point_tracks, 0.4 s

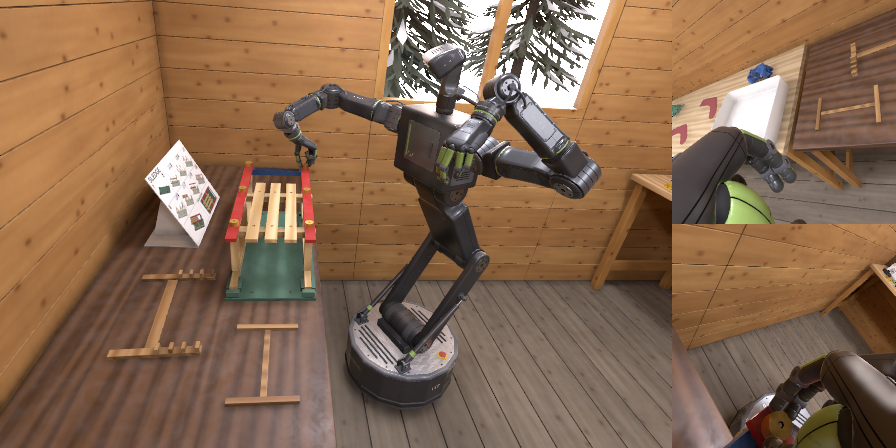R -131 -253 1706, -7 87 49, 83 -22 51, 20, tips 15 30 124, 24 65 125, 6 65 125, -10 40 64, -21 39 57. L 275 -115 977, -8 88 47, 77 -25 59, 33, tips 16 -23 124, 24 -71 126, 7 -71 125, -10 -40 66, -21 -39 60. Base. Camera 831, 7 -87 -48
0: (304.5, 134.4, 1.648)
1: (299.3, 163.1, 1.696)
2: (307.7, 161.7, 1.717)
3: (0.015, 0.030, 0.124)
4: (0.024, 0.065, 0.125)
5: (0.006, 0.065, 0.125)
6: (-0.010, 0.040, 0.064)
7: (-0.021, 0.039, 0.057)
10: (461.1, 125.1, 0.920)
11: (456.4, 172.8, 0.992)
12: (443.1, 176.8, 0.961)
13: (0.016, -0.023, 0.124)
14: (0.024, -0.071, 0.126)
15: (0.007, -0.071, 0.125)
16: (-0.010, -0.040, 0.066)
17: (-0.021, -0.039, 0.060)
base: (0.000, 0.000, 0.000)

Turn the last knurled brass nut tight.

0: (305.1, 134.3, 1.649)
1: (300.9, 162.0, 1.708)
2: (306.8, 162.8, 1.706)
3: (0.015, 0.038, 0.121)
4: (0.023, 0.060, 0.124)
5: (0.006, 0.061, 0.124)
6: (-0.010, 0.040, 0.060)
7: (-0.021, 0.039, 0.055)
10: (461.2, 125.0, 0.920)
11: (456.5, 172.8, 0.993)
12: (443.2, 176.7, 0.962)
13: (0.016, -0.023, 0.125)
14: (0.024, -0.071, 0.125)
15: (0.006, -0.071, 0.126)
16: (-0.010, -0.041, 0.065)
17: (-0.021, -0.039, 0.059)
